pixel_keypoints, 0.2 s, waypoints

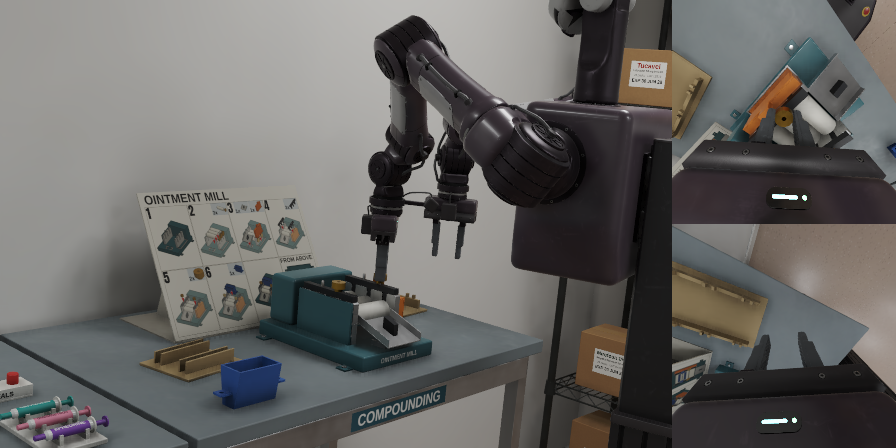R 245 62 2107, -8 98 17, 97 12 -23, 40. L 88 97 1874, -8 98 17, -11 16 -98, 24. Base. Camera 549, 8 -98 -17

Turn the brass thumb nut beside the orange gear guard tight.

R614460500 L549483500543576496544567504 B500500500
